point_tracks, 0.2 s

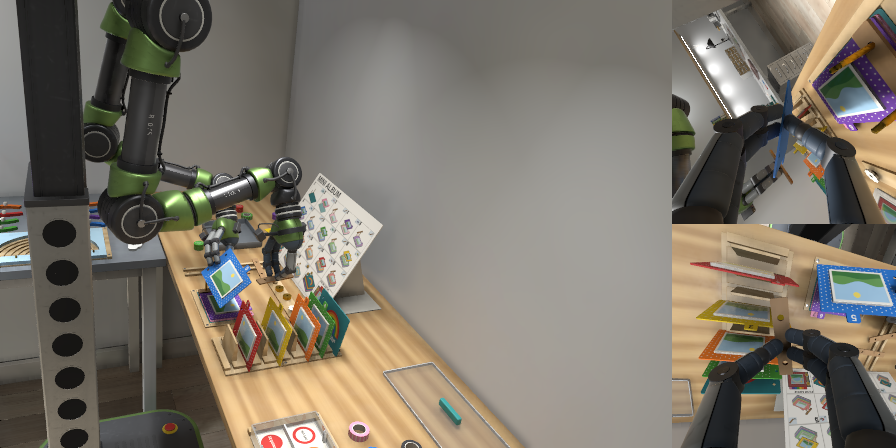R -141 116 1342, -27 85 45, -61 -52 60, 2, tips 0 -10 144, 12 10 146, -12 10 146. L -315 101 1492, -9 69 -71, 44 67 60, 0, tips 0 7 145, 12 -7 146, -12 -7 147. Base. Camera 1629, 12 -91 -39
0: (287.4, 229.2, 1.288)
1: (278.0, 274.4, 1.336)
2: (272.9, 269.1, 1.349)
3: (0.000, -0.010, 0.144)
4: (0.012, 0.010, 0.146)
5: (-0.012, 0.010, 0.146)
10: (225.7, 229.3, 1.578)
11: (217.6, 263.6, 1.498)
12: (213.4, 258.8, 1.486)
13: (0.000, 0.007, 0.145)
14: (0.012, -0.007, 0.146)
15: (-0.012, -0.007, 0.147)
base: (0.000, 0.000, 0.000)

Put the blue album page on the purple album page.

0: (285.2, 229.5, 1.285)
1: (275.5, 274.5, 1.334)
2: (271.0, 269.6, 1.346)
3: (0.000, -0.001, 0.140)
4: (0.012, 0.003, 0.143)
5: (-0.012, 0.003, 0.143)
10: (228.2, 233.1, 1.592)
11: (217.3, 264.5, 1.505)
12: (214.3, 259.0, 1.493)
13: (0.000, -0.002, 0.140)
14: (0.012, 0.001, 0.143)
15: (-0.012, 0.002, 0.143)
